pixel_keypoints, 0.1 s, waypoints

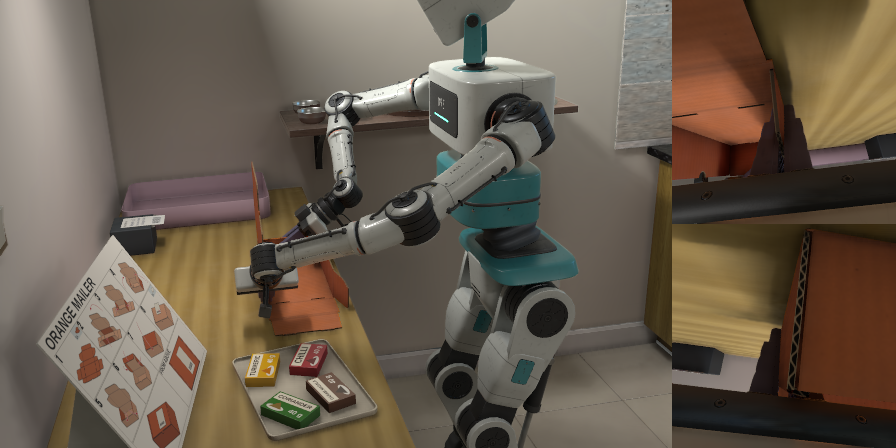R -171 84 1923, -77 63 9, 16 33 -93, 9. L -159 163 1717, -9 35 93, -99 10 -14, 2. Base. Camera 1554, -5 -94 -34

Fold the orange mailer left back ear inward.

R468504500432545498433551502 L430584500417607499443603502 B500500500
